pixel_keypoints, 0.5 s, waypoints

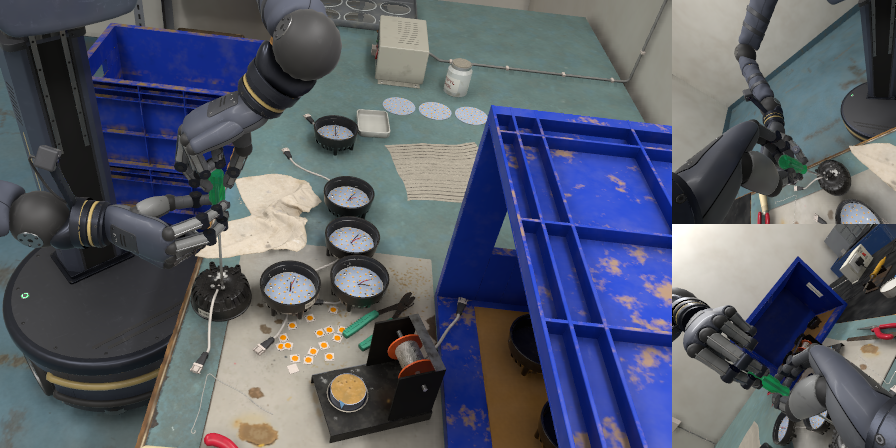R -160 -23 810, 81 -34 48, 58 58 -56, 13, tips 15 31 124, 24 60 126, 6 59 125, -10 40 62, -21 39 56. L -152 -58 782, -9 74 67, 99 3 10, 11, tips 15 -33 124, 25 -60 125, 6 -58 125, -10 -43 56, -22 -42 50. Camera 743, 9 -74 -67

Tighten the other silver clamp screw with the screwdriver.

R291524503375470498383483507t502520493i498487496m499491496r499502494l499502495 L376308500389431499374431500t501477491i497514495m499511494r500500500l501501501
